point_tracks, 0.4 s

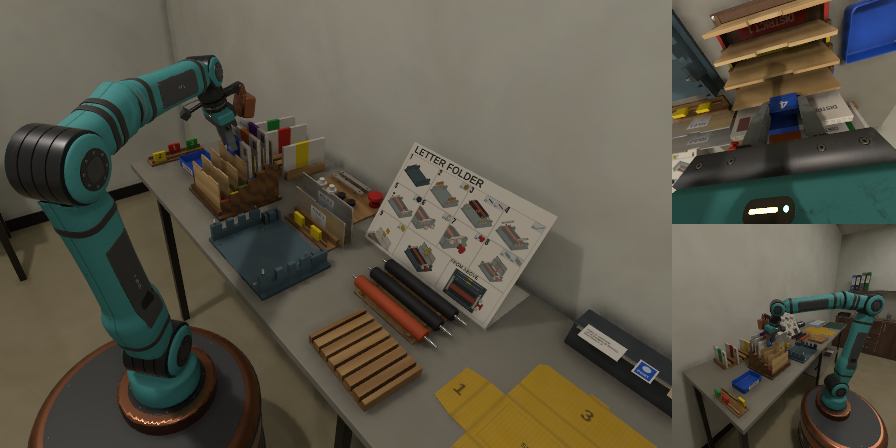R -314 -237 1328, 13 69 71, -63 -50 60, 39. Camera 802, 6 -80 -59
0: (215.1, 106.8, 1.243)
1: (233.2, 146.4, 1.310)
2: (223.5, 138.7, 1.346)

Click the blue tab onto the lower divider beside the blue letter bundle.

0: (215.3, 108.4, 1.245)
1: (232.6, 147.3, 1.315)
2: (224.5, 140.8, 1.345)
